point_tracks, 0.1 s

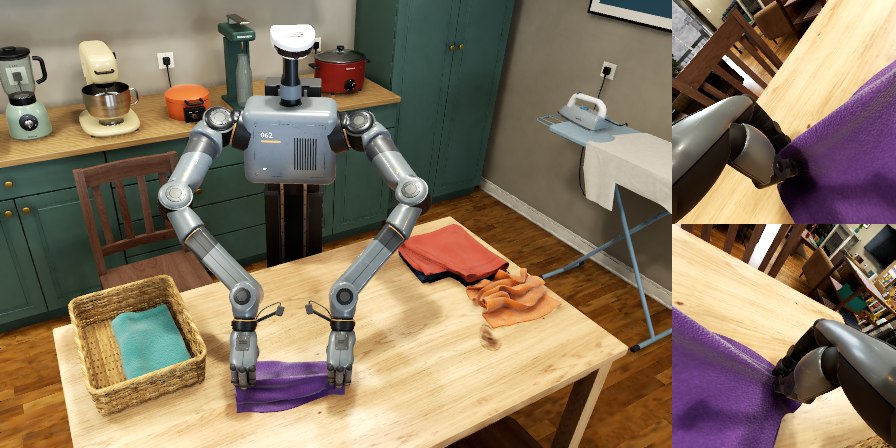R -221 403 1429, -5 85 52, 0 52 -85, 0, tips 16 37 124, 24 51 125, 6 52 125, -13 47 121. L -4 405 1447, -3 85 52, 0 -52 86, 8, tips 17 -26 124, 24 -50 125, 6 -52 127, -13 -48 121. Base. Camera 1915, 3 -85 -53
0: (247.1, 345.5, 1.367)
1: (249.3, 377.3, 1.438)
2: (248.3, 383.2, 1.421)
3: (0.016, 0.037, 0.124)
4: (0.024, 0.051, 0.125)
5: (0.006, 0.052, 0.125)
6: (-0.013, 0.047, 0.121)
10: (335.0, 344.8, 1.385)
11: (333.4, 375.0, 1.459)
12: (333.4, 383.3, 1.435)
13: (0.017, -0.026, 0.124)
14: (0.024, -0.050, 0.125)
15: (0.006, -0.052, 0.127)
16: (-0.013, -0.048, 0.121)
base: (0.000, 0.000, 0.000)

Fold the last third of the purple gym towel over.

0: (246.8, 338.8, 1.359)
1: (249.0, 371.0, 1.430)
2: (248.0, 376.9, 1.413)
3: (0.022, 0.073, 0.106)
4: (0.022, 0.029, 0.115)
5: (0.006, 0.042, 0.119)
6: (-0.013, 0.048, 0.121)
10: (335.2, 337.8, 1.376)
11: (333.6, 369.7, 1.447)
12: (333.6, 375.6, 1.430)
13: (0.021, -0.065, 0.109)
14: (0.022, -0.029, 0.114)
15: (0.006, -0.037, 0.119)
16: (-0.013, -0.049, 0.121)
